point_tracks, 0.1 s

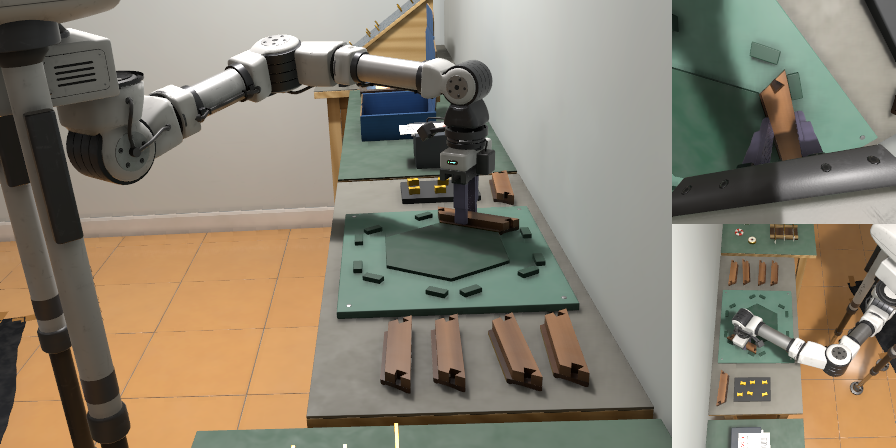R 223 -19 1265, 6 93 37, 54 -34 77, 29. Camera 1327, -7 -92 -38
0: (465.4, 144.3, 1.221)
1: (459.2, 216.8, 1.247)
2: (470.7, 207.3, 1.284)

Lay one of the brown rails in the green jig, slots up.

0: (465.4, 144.2, 1.221)
1: (458.0, 217.7, 1.243)
2: (471.8, 206.3, 1.288)
